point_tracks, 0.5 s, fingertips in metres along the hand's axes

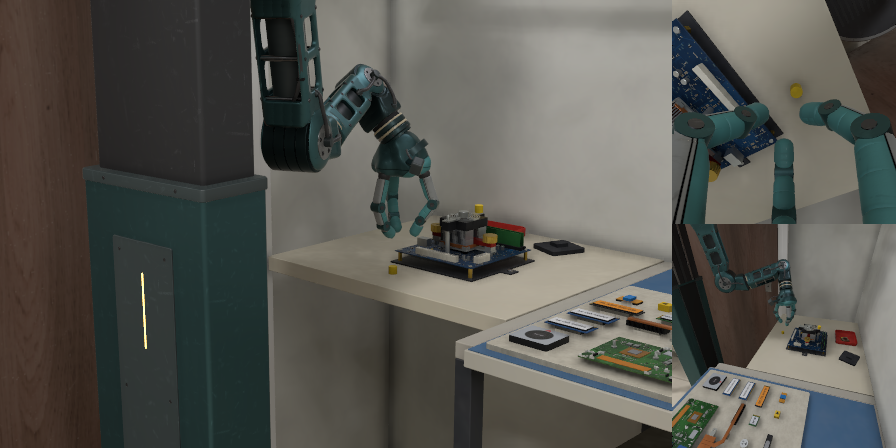R 109 5 1807, 1 97 23, -96 -6 29, 32, tips 0 -24 152, 21 12 152, -21 12 152. Base. Camera 496, -1 -97 -23
0: (399.9, 155.8, 1.779)
1: (414.4, 226.9, 1.799)
2: (384.8, 225.0, 1.814)
3 thumb: (0.000, -0.024, 0.152)
4 index: (0.021, 0.012, 0.152)
5 middle: (-0.021, 0.012, 0.152)
base: (0.000, 0.000, 0.000)

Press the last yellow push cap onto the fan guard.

0: (392.6, 183.0, 1.780)
1: (406.4, 253.7, 1.802)
2: (377.1, 251.6, 1.815)
4 index: (0.020, 0.011, 0.152)
5 middle: (-0.020, 0.012, 0.152)
